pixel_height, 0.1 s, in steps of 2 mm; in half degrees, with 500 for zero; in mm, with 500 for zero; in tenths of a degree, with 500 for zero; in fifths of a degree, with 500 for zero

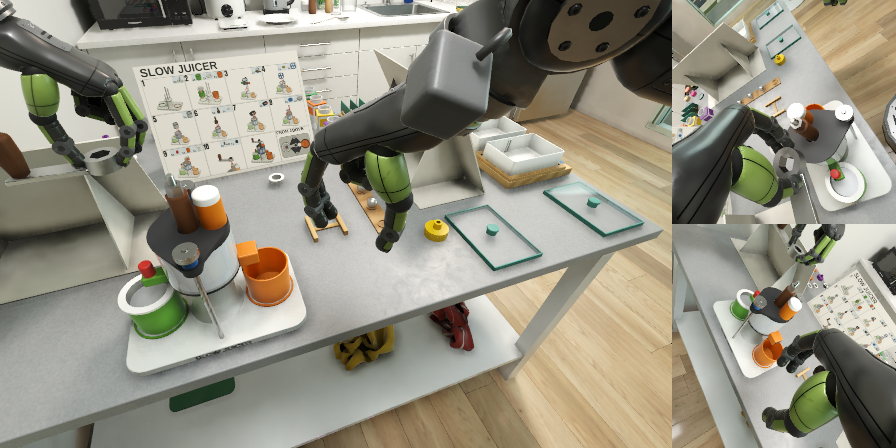R 17 210 237, 0 100 0, -82 0 57, 51, tips 15 14 124, 24 79 125, 7 80 125, -10 40 66, -22 39 60. L -278 198 349, -9 99 -9, -90 -12 -42, 30, tips 15 -24 125, 24 -67 125, 7 -70 125, -10 -42 56, -22 -42 51. Base. Head 0 41. Camera 1337, 0 66 75, 100 0 0

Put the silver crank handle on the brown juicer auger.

R353223563500500500499t500500500i500501500m500500500r500500500l501501500 L143154567500500500485t502477493i499511497m499510497r500501501l500500500 B500500500 E500500
